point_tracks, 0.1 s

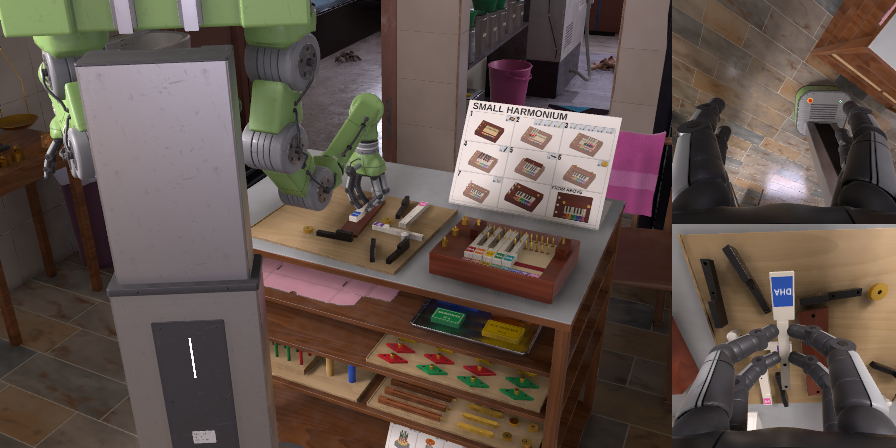R 81 -51 1930, 3 89 46, -85 -22 47, 7, tips 18 -12 145, 18 11 145, -18 12 145, -18 -11 145. L -643 -134 1875, 4 89 45, 100 -4 0, 126, tips 18 74 147, 18 -74 147, -18 -74 147, -18 74 147. Base. Camera 1715, -4 -89 -45
0: (365.9, 160.3, 1.875)
1: (371.1, 204.5, 1.923)
2: (361.9, 202.3, 1.936)
3: (0.018, -0.012, 0.145)
4: (0.018, 0.011, 0.145)
5: (-0.018, 0.012, 0.145)
6: (-0.018, -0.011, 0.145)
10: (68.9, 123.9, 1.821)
11: (107.4, 168.2, 1.876)
12: (49.1, 170.6, 1.875)
13: (0.018, 0.074, 0.147)
14: (0.018, -0.074, 0.147)
15: (-0.018, -0.074, 0.147)
16: (-0.018, 0.074, 0.147)
base: (0.000, 0.000, 0.000)

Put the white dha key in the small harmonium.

0: (387.9, 159.9, 1.842)
1: (391.8, 204.7, 1.891)
2: (384.8, 203.2, 1.900)
3: (0.018, -0.002, 0.141)
4: (0.018, -0.004, 0.138)
5: (-0.018, -0.003, 0.138)
6: (-0.018, 0.004, 0.138)
10: (68.9, 123.9, 1.821)
11: (107.4, 168.3, 1.876)
12: (49.1, 170.6, 1.875)
